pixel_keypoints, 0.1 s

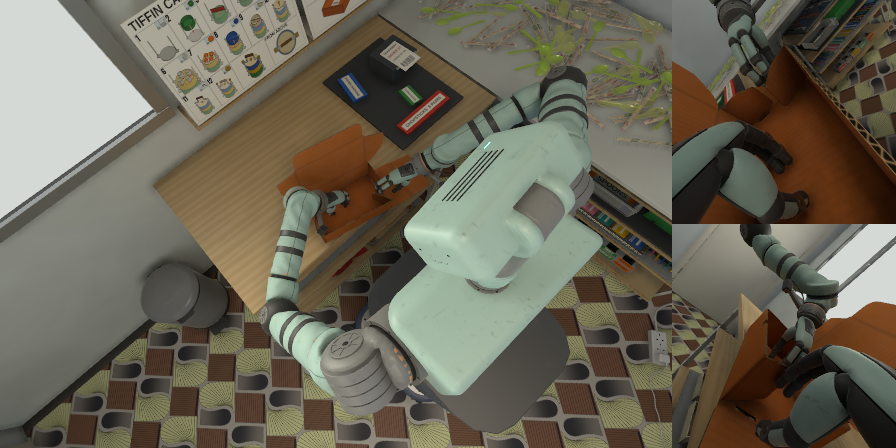R 155 -99 1051, -30 43 85, -92 10 -38, 36, tips 12 15 104, 18 64 106, 4 63 106. L 7 -46 1077, 10 34 93, -75 64 -16, 30, tips 12 -20 103, 17 -63 105, 4 -63 105. Base. Camera 1764, -9 -35 -93

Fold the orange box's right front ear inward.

R569415502559447503541449500t500500500i500500499m500500500 L497454509493488507508470509t500503501i500501500m500499500 B500500500
